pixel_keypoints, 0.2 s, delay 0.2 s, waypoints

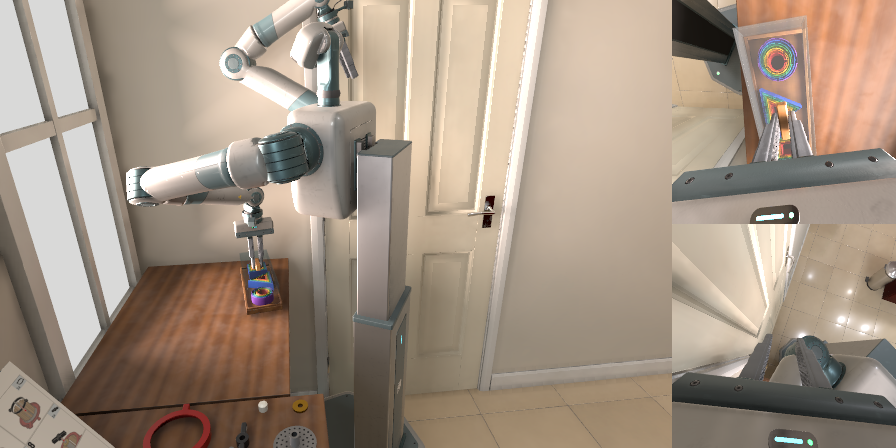R 53 -510 1447, 41 79 45, 29 36 -89, 41. L -280 143 1517, 2 93 37, -96 13 -27, 16. Base. Camera 807, -2 -93 -38

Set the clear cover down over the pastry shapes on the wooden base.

R500223500 L418512501418558502425557500 B500500500
